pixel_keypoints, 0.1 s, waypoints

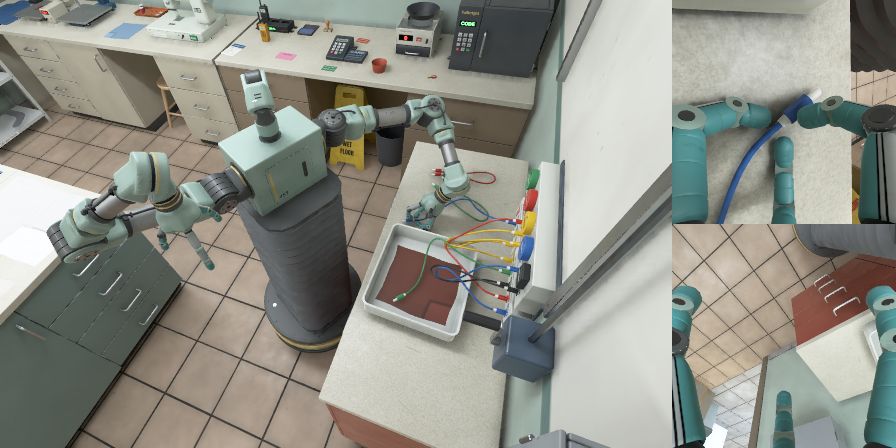R -341 44 873, 8 60 79, 99 -11 -2, 142, tips 0 -82 147, 71 41 147, -71 41 147. L 306 -15 1398, -50 54 67, -86 -27 -43, 26, tips 0 21 132, 18 -10 133, -18 -11 133. Base. Camera 1132, -8 -60 -79

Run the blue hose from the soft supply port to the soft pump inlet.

R340479500329531500394520500 L597467503573492504579495500t500493500i494503500m507504500 B500500500
